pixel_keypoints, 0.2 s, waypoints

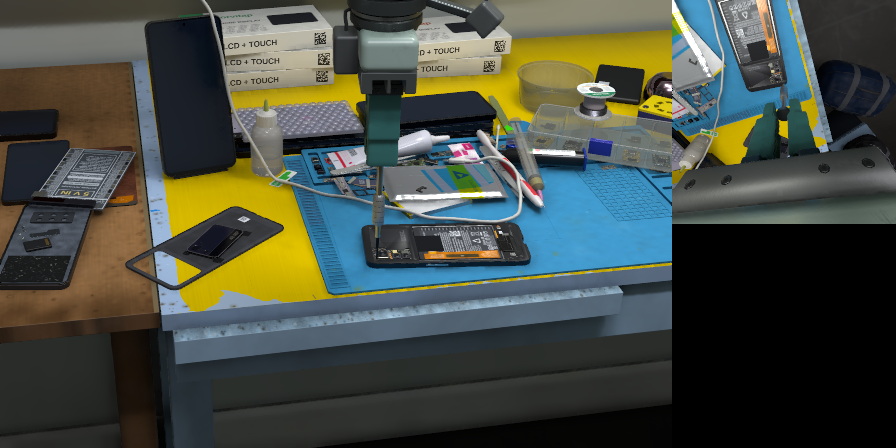R 42 -72 1046, -2 87 49, 4 49 -87, 15. Camera 584, 1 -87 -49

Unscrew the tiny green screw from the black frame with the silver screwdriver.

R549195498542370495545389501
